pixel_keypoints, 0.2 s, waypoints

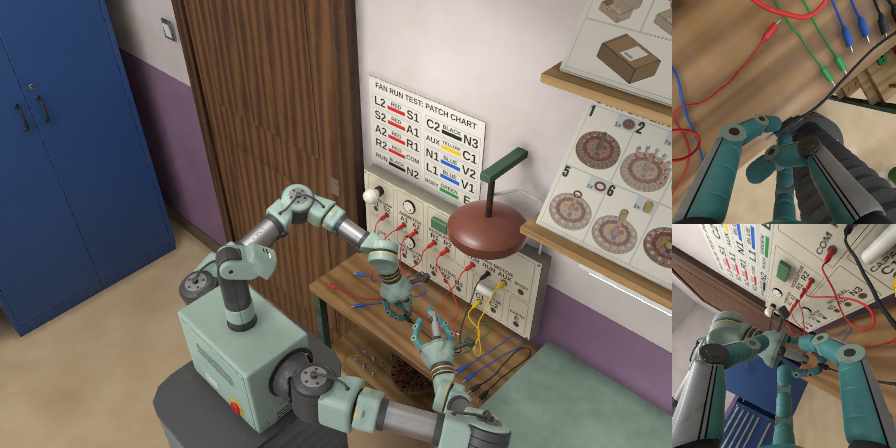R 253 255 1782, -10 -73 68, 6 68 73, 40, tips 0 -28 147, 24 14 146, -24 14 147. L 205 269 1938, 32 79 53, 53 32 -79, 19, tips 0 -28 101, 12 -5 146, -11 -5 145. Base. Camera 1551, -7 -77 -63

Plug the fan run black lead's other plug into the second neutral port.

R586672526579610527578626523t500501500i500500500m500500500 L553559488570607491567601486t500500501i493501497m508501497 B500500500
